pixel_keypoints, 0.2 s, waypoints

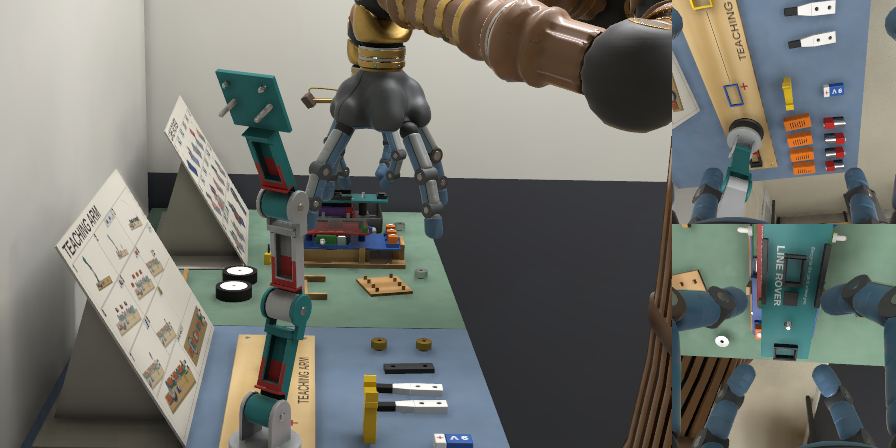R 52 -94 2153, -3 96 27, 64 -19 75, 88, tips 0 -54 179, 54 0 179, 0 54 179, -54 0 179. L 53 -23 1464, -2 96 27, 79 -15 59, 195, tips 0 110 179, 110 0 179, 0 -110 179, -110 0 179. Base. Camera 652, 2 -96 -27

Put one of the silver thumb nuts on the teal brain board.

R532330492519429494539416491t500513500i488500500m500488500r512500500 L543337500 B500500500
